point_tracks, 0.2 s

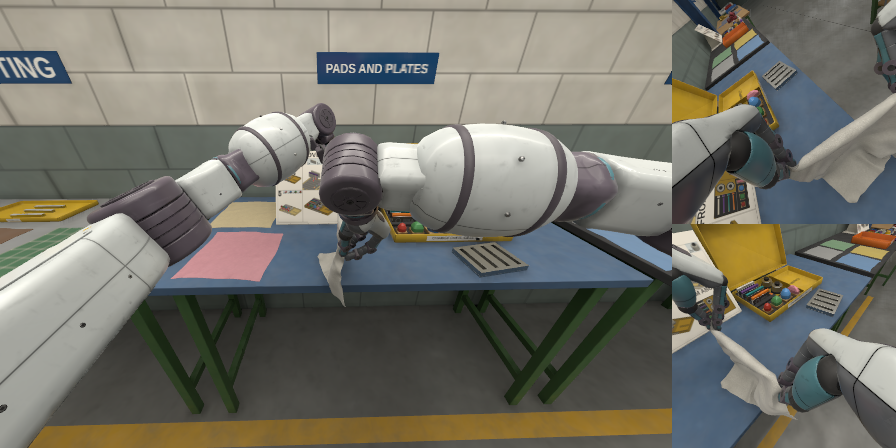R 24 58 523, -41 62 67, 87 3 50, 0, tips 18 53 153, 30 63 155, 5 62 153. L 21 -57 717, -18 86 48, -98 -15 -9, 0, tips 18 -53 153, 33 -59 154, 7 -63 155. Base. Camera 1301, 0 -88 -48
0: (372.5, 214.7, 0.442)
1: (341.9, 248.1, 0.518)
2: (349.2, 247.9, 0.528)
3: (0.018, 0.053, 0.153)
4: (0.030, 0.063, 0.155)
5: (0.005, 0.062, 0.153)
10: (349.5, 168.0, 0.660)
11: (338.6, 204.5, 0.716)
12: (344.8, 205.5, 0.718)
13: (0.018, -0.053, 0.153)
14: (0.033, -0.059, 0.154)
15: (0.007, -0.063, 0.155)
base: (0.000, 0.000, 0.000)

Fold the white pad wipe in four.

0: (379.8, 223.7, 0.451)
1: (348.9, 255.2, 0.528)
2: (356.1, 254.9, 0.537)
3: (0.024, 0.080, 0.141)
4: (0.029, 0.042, 0.146)
5: (0.007, 0.055, 0.150)
10: (355.4, 175.2, 0.669)
11: (344.3, 210.7, 0.726)
12: (350.4, 211.6, 0.728)
13: (0.025, -0.079, 0.142)
14: (0.028, -0.043, 0.147)
15: (0.007, -0.052, 0.150)
